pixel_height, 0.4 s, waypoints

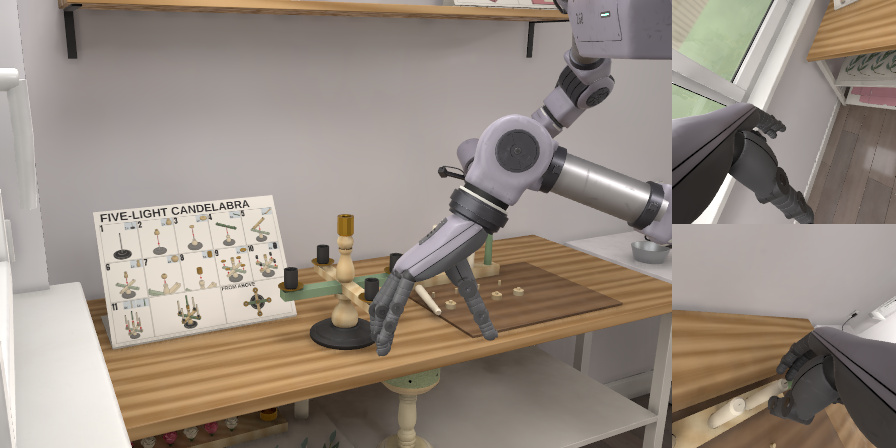R 373 456 1728, 0 100 -1, 41 1 91, 31, tips 15 23 124, 22 70 125, 5 69 125, -11 40 66, -27 38 59. L 115 315 691, 14 97 -18, 98 -16 -11, 96, tips 15 12 123, 26 -105 124, 5 -106 125, -16 -106 122, -40 -102 103. Base. Camera 618, 0 26 97, 100 0 0

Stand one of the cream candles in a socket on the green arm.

R471232131501500500482t500509500i499490500m500490500r500500500l500500500 L435334304500500500500 B500500500
